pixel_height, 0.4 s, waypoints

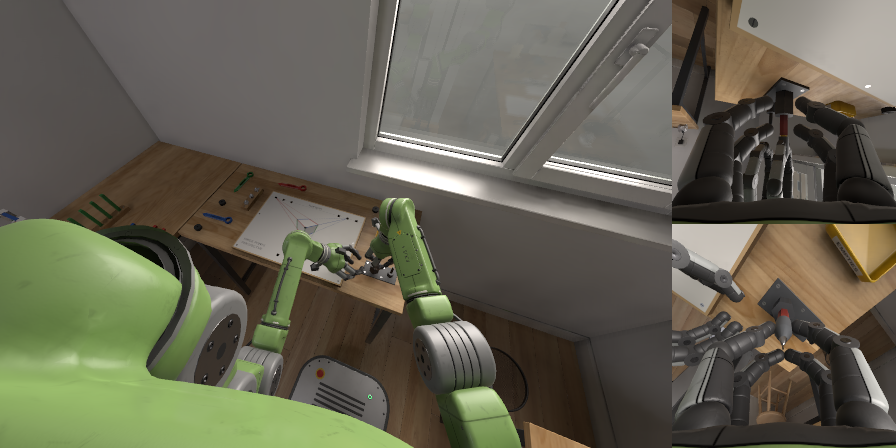R 151 694 355, 0 100 0, 92 0 40, 15, tips 18 -16 146, 18 16 146, -18 7 143, -18 -7 143. L 69 727 358, 70 71 12, -16 0 99, 24, tips 18 20 146, 18 -20 146, -18 -20 146, -18 20 146. Base. Camera 803, 0 81 59, 100 0 0

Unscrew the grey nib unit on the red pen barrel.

R377261108500567500505t500498500i500502499m500503500r500497500 L355264075499502500501t500500500i500500500m500500500r500500500 B500500500
